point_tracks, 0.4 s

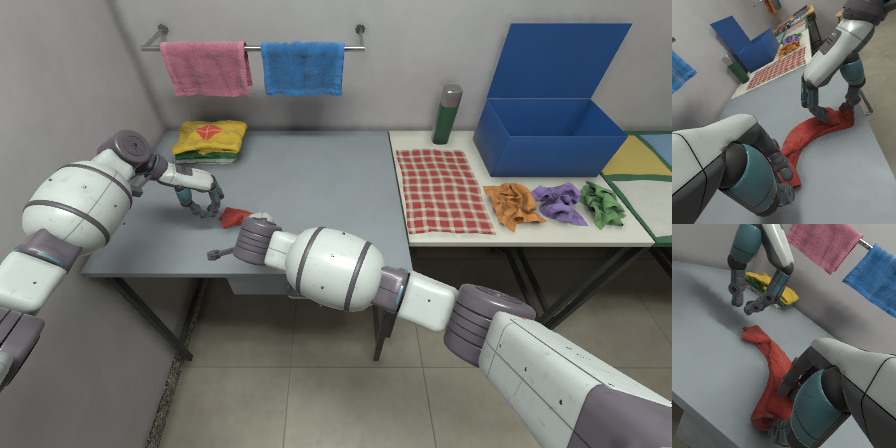R -197 67 902, -1 56 83, -14 -82 56, 36, tips 22 30 153, 29 86 154, 6 86 154. L -367 -36 924, -1 66 75, -91 31 -29, 4, tips 21 -46 153, 30 -70 154, 6 -70 154. Base. Head 0 49. Camera 1543, 0 -66 -75
0: (255.6, 222.7, 0.803)
1: (263.9, 256.1, 0.887)
2: (263.6, 238.8, 0.918)
3: (0.022, 0.030, 0.153)
4: (0.029, 0.086, 0.154)
5: (0.006, 0.086, 0.154)
10: (192.0, 177.8, 0.835)
11: (201.1, 211.6, 0.921)
12: (209.9, 209.0, 0.928)
13: (0.021, -0.046, 0.153)
14: (0.030, -0.070, 0.154)
15: (0.006, -0.070, 0.154)
base: (0.000, 0.000, 0.000)
head: (-0.001, 0.849)

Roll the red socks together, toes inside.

0: (255.6, 225.2, 0.800)
1: (264.0, 256.2, 0.887)
2: (263.7, 242.2, 0.912)
3: (0.022, 0.036, 0.153)
4: (0.029, 0.081, 0.154)
5: (0.006, 0.078, 0.155)
10: (192.1, 177.8, 0.835)
11: (201.1, 211.6, 0.921)
12: (209.9, 209.0, 0.928)
13: (0.022, -0.045, 0.153)
14: (0.030, -0.071, 0.154)
